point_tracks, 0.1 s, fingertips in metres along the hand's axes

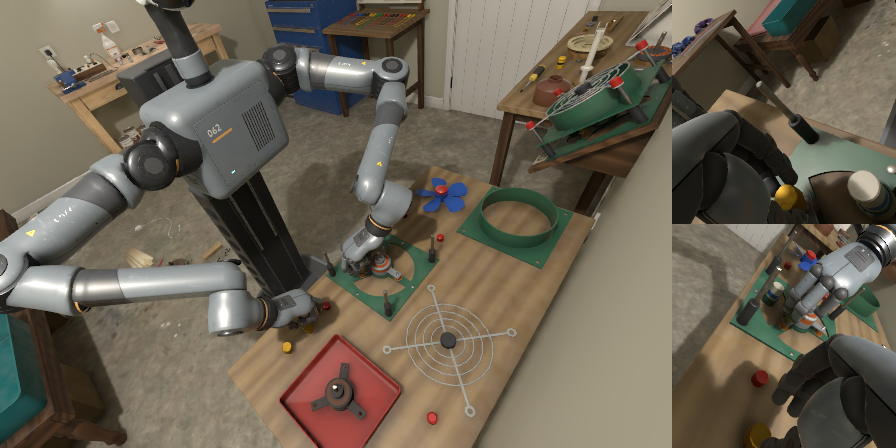R -79 225 735, 20 67 72, 79 -55 29, 30, tips 17 24 124, 26 70 124, 6 70 124, -13 40 66. L 66 108 826, 20 67 71, 91 -40 11, 21, tips 18 -28 123, 25 -66 125, 6 -66 125, -14 -43 56. Base. Camera 731, -20 -66 -72
0: (285.9, 292.1, 0.649)
1: (293.2, 324.2, 0.728)
2: (310.2, 311.0, 0.742)
3 thumb: (0.017, 0.024, 0.124)
4 index: (0.026, 0.070, 0.124)
5 middle: (0.006, 0.070, 0.124)
6 ring: (-0.013, 0.040, 0.066)
10: (352.2, 234.3, 0.740)
11: (366.4, 260.0, 0.828)
12: (352.5, 266.3, 0.824)
13 thumb: (0.018, -0.028, 0.123)
14 index: (0.025, -0.066, 0.125)
15 middle: (0.006, -0.066, 0.125)
16 ring: (-0.014, -0.043, 0.056)
base: (0.000, 0.000, 0.000)

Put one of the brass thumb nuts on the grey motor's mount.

0: (285.8, 292.2, 0.649)
1: (293.1, 324.3, 0.728)
2: (310.2, 311.0, 0.742)
4 index: (0.025, 0.070, 0.124)
6 ring: (-0.013, 0.040, 0.067)
10: (351.6, 234.6, 0.739)
11: (366.8, 258.0, 0.831)
12: (351.1, 268.7, 0.818)
13 thumb: (0.018, -0.021, 0.123)
14 index: (0.026, -0.073, 0.125)
15 middle: (0.006, -0.072, 0.125)
16 ring: (-0.014, -0.042, 0.060)
